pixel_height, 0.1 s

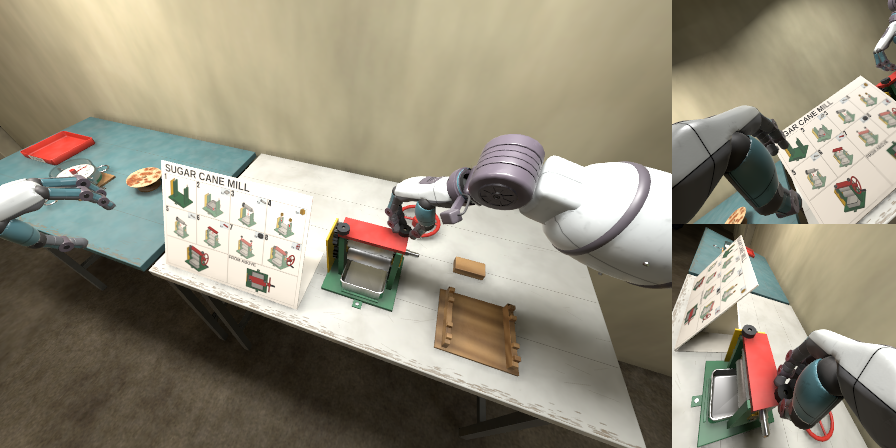R 157 455 398, -2 100 0, -56 -2 83, 15, tips 13 39 152, 35 72 153, 8 77 154. L -501 395 364, 29 85 45, -45 53 -72, 71, tips 21 -12 153, 34 -104 155, 9 -104 154. Base. Head 0 48. Camera 658, 0 74 67, 100 0 0

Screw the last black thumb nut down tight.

R405226205500537499485t517532488i497488495m499484493 L088221263500500500501t500501500i500500500m500500500 B500500500
